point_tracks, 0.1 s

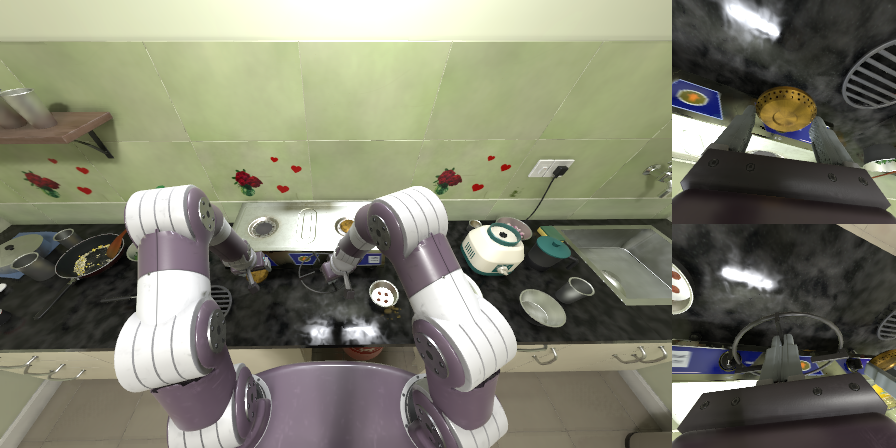R -17 185 759, -24 52 82, -87 25 -41, 3. L -281 160 789, -8 39 92, -97 18 -16, 76. Base. Head 0 46. Camera 849, 0 -70 -72
0: (338.9, 264.6, 0.661)
1: (333.0, 276.3, 0.764)
2: (326.9, 278.8, 0.754)
10: (245.7, 260.6, 0.679)
11: (241.2, 271.4, 0.781)
12: (269.2, 265.7, 0.797)
base: (0.000, 0.000, 0.000)
head: (-0.001, 0.798)

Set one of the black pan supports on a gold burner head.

0: (348.3, 239.2, 0.698)
1: (343.4, 253.6, 0.802)
2: (338.3, 254.9, 0.796)
10: (246.8, 243.7, 0.707)
11: (244.0, 255.7, 0.811)
12: (268.2, 251.3, 0.824)
head: (-0.003, 0.798)
